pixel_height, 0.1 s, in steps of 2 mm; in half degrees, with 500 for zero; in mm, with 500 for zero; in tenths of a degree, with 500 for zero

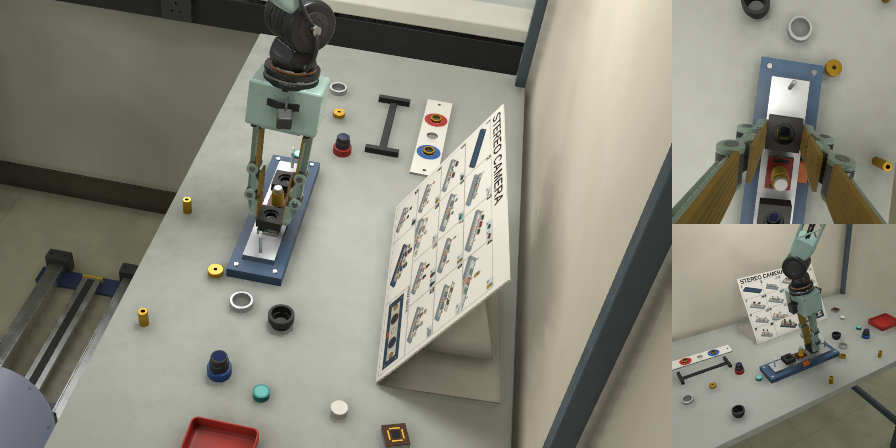R -37 972 1115, -9 98 -18, -98 -5 19, 43. Base. Camera 1851, 5 67 74, 100 -8 0

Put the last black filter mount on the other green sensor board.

R272207437500500500490 B500500500
